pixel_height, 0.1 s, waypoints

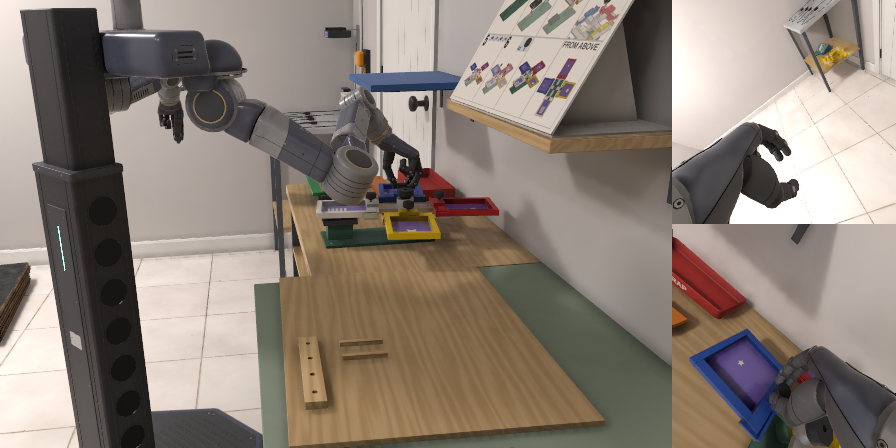R 154 409 1589, 0 100 1, 97 0 22, 14, tips 22 34 123, 23 62 124, 6 65 125, -10 43 56, -22 42 50. L -508 364 2062, 0 100 -1, 23 -1 -97, 34, tips 15 -22 124, 24 -71 125, 6 -71 125, -10 -41 66, -21 -39 60. Base. Camera 517, -1 31 95, 100 2 0

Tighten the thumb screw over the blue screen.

R400184107500465500486t496515495i498491497m500488495r500500500l501499500 L177137154500501500501t499501500i500500500m500500500r500500499l500500500 B500500500
